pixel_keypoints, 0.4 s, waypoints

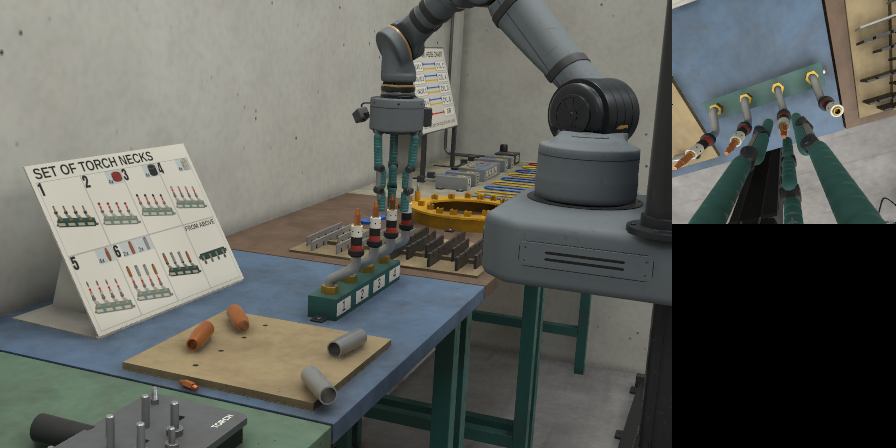R 107 -40 1686, -3 98 21, 0 -21 98, 34. Base. Camera 475, 3 -98 -21

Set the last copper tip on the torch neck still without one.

R559346495561445496551438495 B500500500
